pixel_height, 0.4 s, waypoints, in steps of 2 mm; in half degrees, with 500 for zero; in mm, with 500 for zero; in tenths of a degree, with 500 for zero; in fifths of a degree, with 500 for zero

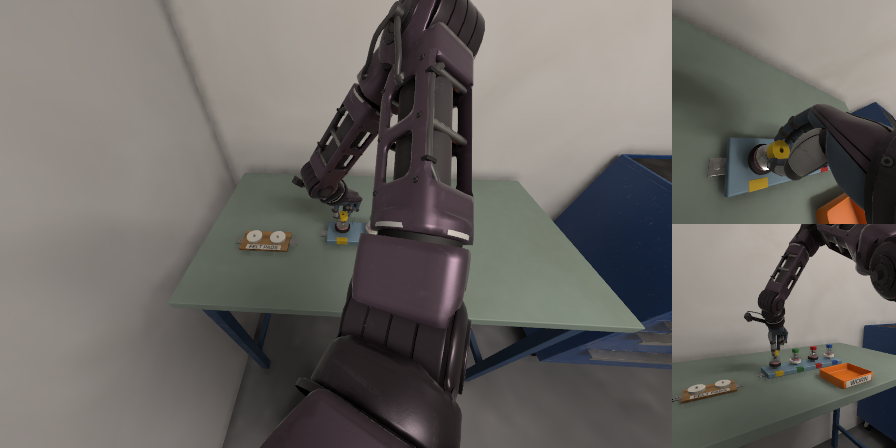R 20 435 455, 0 100 0, 64 0 76, 20, tips 13 21 104, 20 53 105, 5 54 105, -8 35 48, -18 34 43. Base. Head -61 46. Camera 1370, 0 72 69, 100 0 0

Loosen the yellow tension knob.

R343214468501397500485t500517495i499492497m500493498r500500500l500500500 B500500500 E501500
